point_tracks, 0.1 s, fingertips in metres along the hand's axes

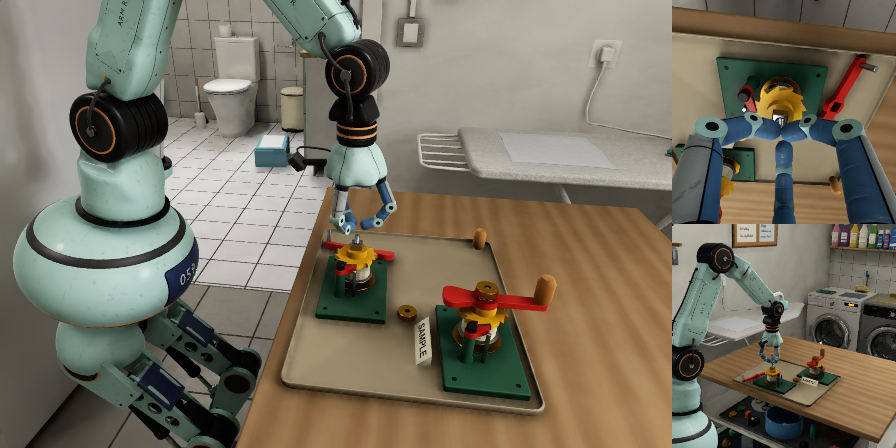R 30 7 748, 0 87 49, 53 -41 74, 8, tips 0 -12 132, 5 3 133, -15 9 133. Base. Camera 479, 2 -88 -48
0: (354.8, 158.4, 0.689)
1: (348.7, 230.6, 0.737)
2: (357.1, 223.5, 0.758)
3 thumb: (0.000, -0.012, 0.132)
4 index: (0.005, 0.003, 0.133)
5 middle: (-0.015, 0.009, 0.133)
base: (0.000, 0.000, 0.000)

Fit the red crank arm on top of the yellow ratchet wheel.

0: (354.8, 158.4, 0.689)
1: (349.8, 229.7, 0.740)
2: (356.0, 224.4, 0.755)
3 thumb: (0.000, -0.007, 0.132)
4 index: (0.004, 0.002, 0.133)
5 middle: (-0.011, 0.006, 0.133)
